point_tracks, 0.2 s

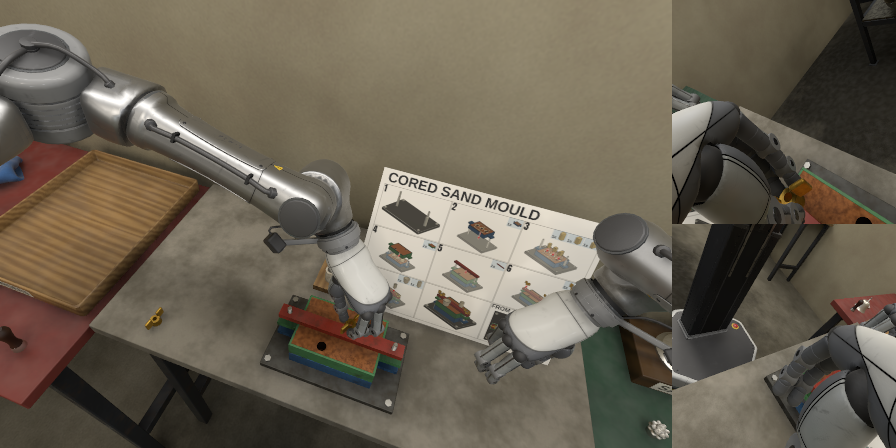R 267 219 559, -7 67 73, -98 10 -19, 48, tips 13 19 134, 26 83 135, 7 83 135, -11 44 71. L 24 161 600, -8 68 73, -69 -57 45, 11, tips 16 -36 134, 26 -62 136, 7 -64 135, -11 -46 60. Base. Camera 707, 7 -68 -73
0: (548.7, 330.1, 0.471)
1: (528.8, 362.4, 0.566)
2: (489.2, 369.9, 0.553)
3: (0.013, 0.019, 0.134)
4: (0.026, 0.083, 0.135)
5: (0.007, 0.083, 0.135)
6: (-0.011, 0.044, 0.071)
10: (359.3, 280.0, 0.512)
11: (343.1, 314.8, 0.607)
12: (356.4, 327.9, 0.593)
13: (0.016, -0.036, 0.134)
14: (0.026, -0.062, 0.136)
15: (0.007, -0.064, 0.135)
16: (-0.011, -0.046, 0.060)
base: (0.000, 0.000, 0.000)

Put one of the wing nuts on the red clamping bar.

0: (548.7, 330.1, 0.471)
1: (528.7, 362.4, 0.566)
2: (489.3, 369.9, 0.553)
3: (0.014, 0.019, 0.134)
6: (-0.011, 0.044, 0.070)
10: (394.4, 286.0, 0.511)
11: (375.7, 322.6, 0.603)
12: (385.8, 329.9, 0.595)
13: (0.015, -0.041, 0.133)
14: (0.025, -0.059, 0.134)
15: (0.007, -0.061, 0.134)
16: (-0.011, -0.046, 0.062)
